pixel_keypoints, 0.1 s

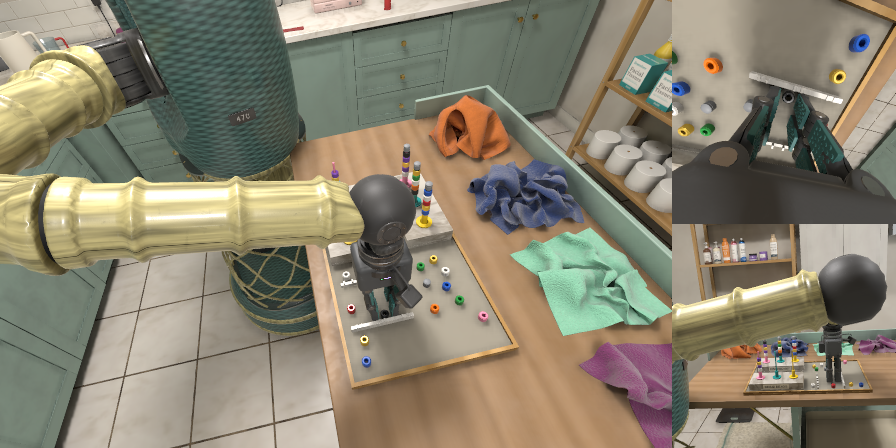R 80 134 585, 11 66 74, -98 21 -4, 21. Camera 1383, -11 -66 -75

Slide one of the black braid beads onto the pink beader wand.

R543554499551611499539615500
